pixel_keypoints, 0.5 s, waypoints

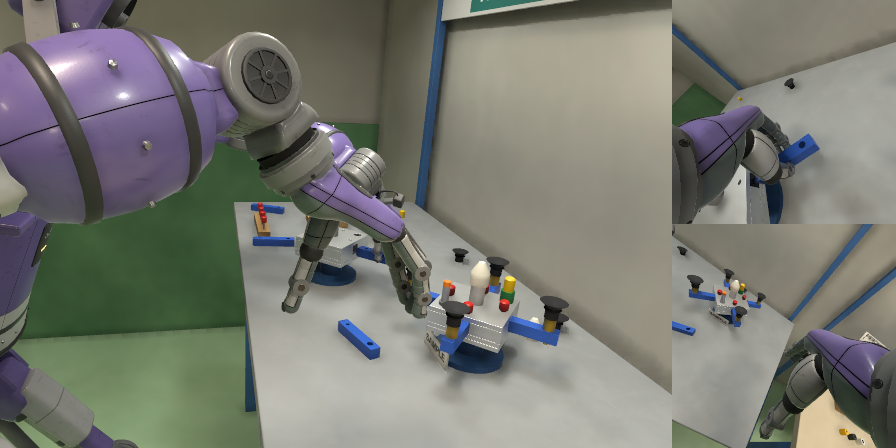R 15 73 483, -6 95 31, 98 -1 22, 96, tips 15 -12 123, 21 106 124, 4 106 125, -13 107 122. L 100 65 1063, -9 94 34, -54 24 -81, 15, tips 15 -31 124, 23 -61 125, 6 -61 126, -10 -43 56. Base. Camera 468, 6 -95 -31

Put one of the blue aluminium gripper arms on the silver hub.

R524431500t500500500r500500500 L547462506538543511543539500t501484495i499509497m500509496r500500500 B500500500
